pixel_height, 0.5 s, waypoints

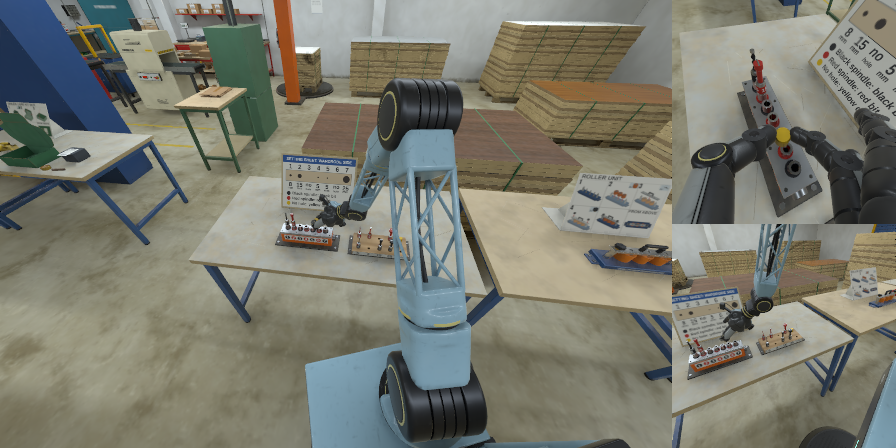R -88 733 761, -61 66 44, 55 -4 83, 14, tips 0 -21 175, 30 95 176, 0 16 177, -30 95 176. Camera 908, 0 71 71, 100 0 0

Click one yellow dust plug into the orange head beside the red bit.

R299218164500496501487t500522491i500500500m500466482r500500500
